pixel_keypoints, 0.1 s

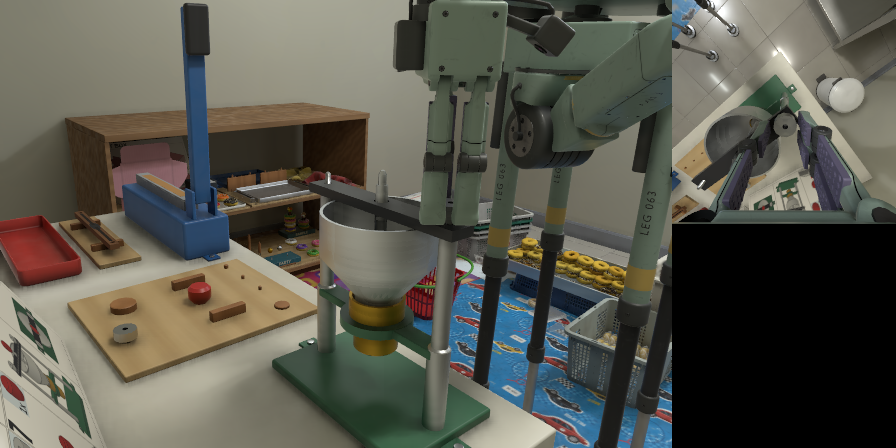R 91 -25 455, -1 95 31, -2 31 -95, 35. Camera 1158, 1 -95 -31

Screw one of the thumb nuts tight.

R620229499
